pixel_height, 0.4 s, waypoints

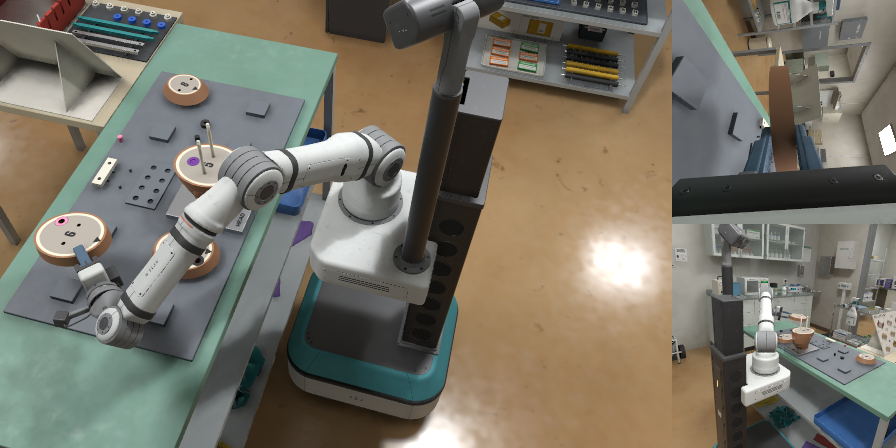R -496 1129 771, -55 15 82, -9 -99 12, 25. Base. Camera 1293, 2 79 61, 100 -3 0

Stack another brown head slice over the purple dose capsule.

R124200249506498504492 B500500500
